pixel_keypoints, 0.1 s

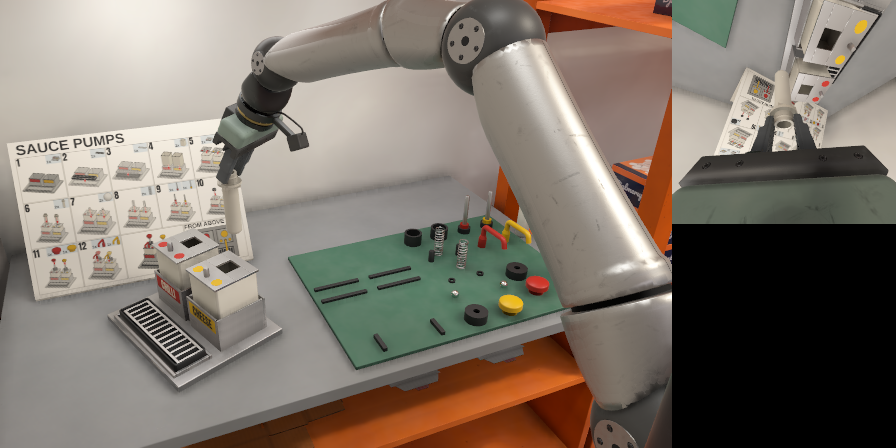R -179 -89 988, -42 64 64, -49 42 -76, 27. Camera 1458, -1 -88 -48

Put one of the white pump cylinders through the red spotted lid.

R389341497371418487359431494
